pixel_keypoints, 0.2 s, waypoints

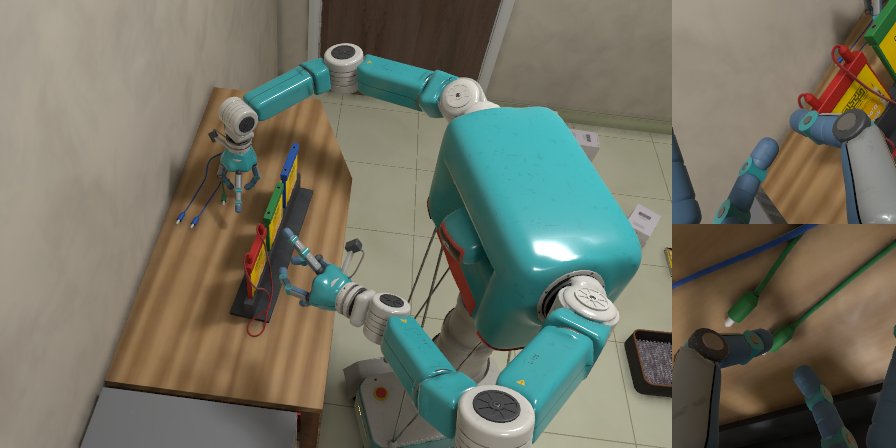R -243 -96 1539, -10 69 72, 99 1 14, 24, tips 0 -19 123, 97 0 108, 0 19 123, -97 0 108. L -83 79 1127, -78 -37 50, 62 -60 52, 16, tips 0 15 123, 96 0 108, 0 -15 123, -96 0 108. Base. Camera 1196, 6 -63 -78

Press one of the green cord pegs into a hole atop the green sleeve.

R399396513392452512413452511t500500500i500500500m500500500r500500500 L505604500t500500500i499500500m500500500r500500500 B500500500
